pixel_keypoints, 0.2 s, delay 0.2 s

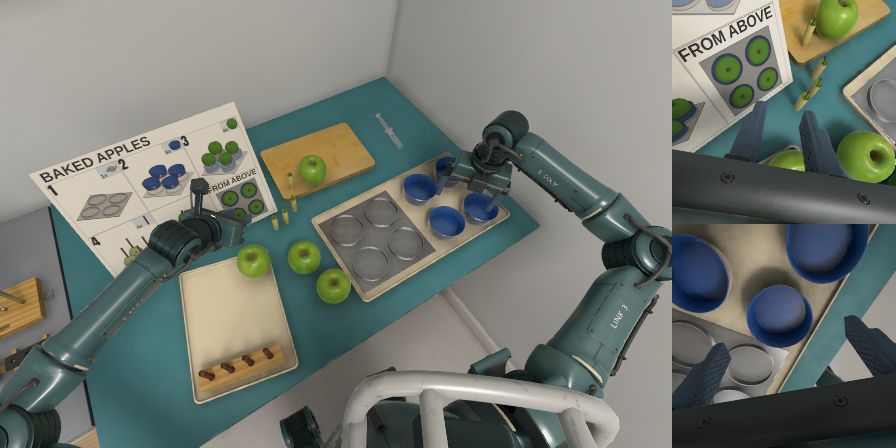R 308 -64 786, -2 51 86, 93 33 -17, 110. L -217 -16 731, 21 -23 95, 95 28 -14, 32. Base. Camera 774, 2 -51 -86

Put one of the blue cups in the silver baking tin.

R634429536590462531642488532 L371507500 B500500500
